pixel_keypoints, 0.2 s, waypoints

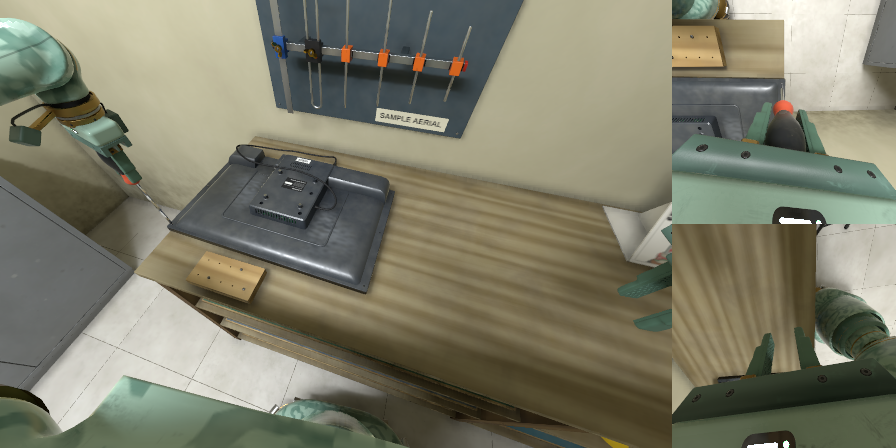R 370 98 295, -1 61 79, -20 78 -60, 30. L -439 -109 516, -5 62 78, -86 -43 29, 35. Base. Head 11 53. Camera 1262, 0 -61 -80

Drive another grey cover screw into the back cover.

R902544502793591501816651501 L251346511291421502296428519 B500500500
